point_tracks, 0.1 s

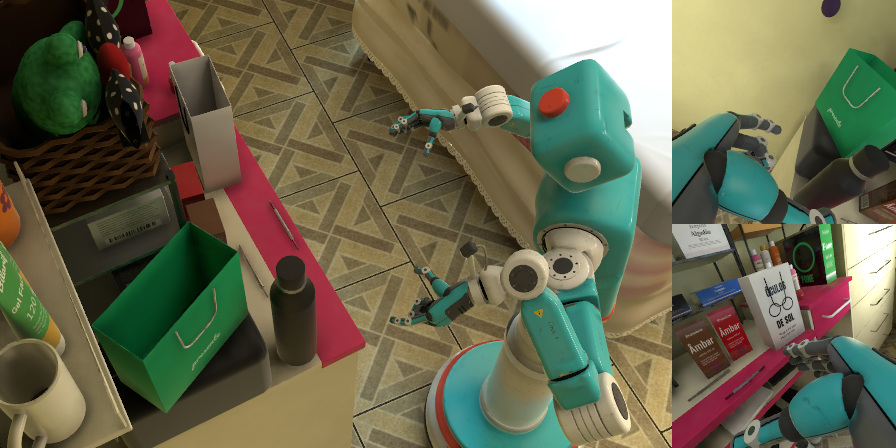R 134 -150 1501, -62 77 -11, -75 -56 34, 63, tips 10 -8 81, 14 69 82, 3 70 83, -8 70 80, -19 69 68. L 96 97 1128, -77 -22 60, 45 -86 26, 47, tips 10 7 79, 10 -69 80, 5 -29 49, -7 -26 44, -14 -26 40. Camera 2095, 1 -54 -84
0: (449.3, 90.2, 1.514)
1: (427.1, 152.5, 1.486)
2: (391.0, 128.2, 1.515)
3: (0.010, -0.008, 0.081)
4: (0.014, 0.069, 0.082)
5: (0.003, 0.070, 0.083)
6: (-0.008, 0.070, 0.080)
7: (-0.019, 0.069, 0.068)
10: (482.3, 319.8, 1.057)
11: (415.4, 273.0, 1.137)
12: (394.7, 315.9, 1.120)
13: (0.010, 0.007, 0.079)
14: (0.010, -0.069, 0.080)
15: (0.005, -0.029, 0.049)
16: (-0.007, -0.026, 0.044)
17: (-0.014, -0.026, 0.040)

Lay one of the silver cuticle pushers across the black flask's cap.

0: (447.6, 98.2, 1.533)
1: (425.7, 159.9, 1.506)
2: (390.1, 135.7, 1.534)
10: (479.3, 327.6, 1.075)
11: (413.7, 280.9, 1.156)
12: (393.1, 323.6, 1.138)
13: (0.010, 0.008, 0.079)
17: (-0.014, -0.026, 0.041)
